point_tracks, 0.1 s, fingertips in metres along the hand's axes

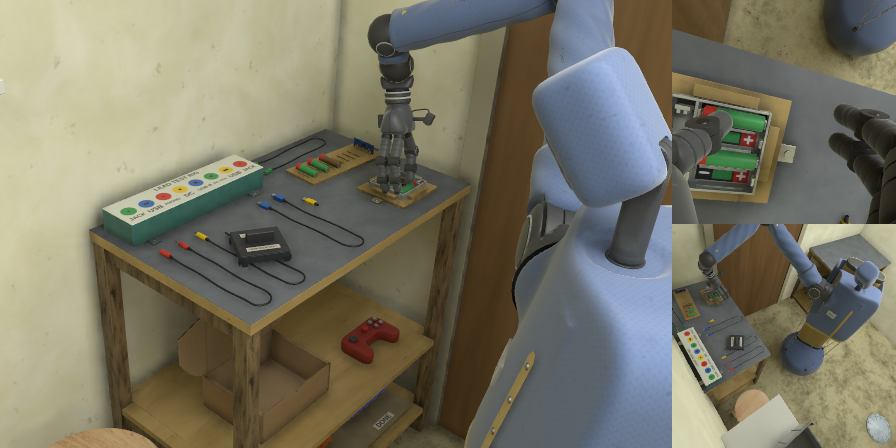R 152 -105 1787, 6 97 24, -45 24 -86, 94, tips 0 -61 177, 15 56 179, -15 56 178. Base. Camera 858, 6 -86 -50
0: (397.9, 127.3, 1.759)
1: (408.9, 174.0, 1.837)
2: (390.3, 183.1, 1.738)
3 thumb: (0.000, -0.061, 0.177)
4 index: (0.015, 0.056, 0.179)
5 middle: (-0.015, 0.056, 0.178)
base: (0.000, 0.000, 0.000)

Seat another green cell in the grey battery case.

0: (391.5, 119.8, 1.758)
1: (404.5, 165.8, 1.843)
2: (387.8, 176.4, 1.726)
3 thumb: (0.000, -0.068, 0.177)
4 index: (0.015, 0.063, 0.178)
5 middle: (-0.015, 0.062, 0.177)
base: (0.000, 0.000, -0.001)
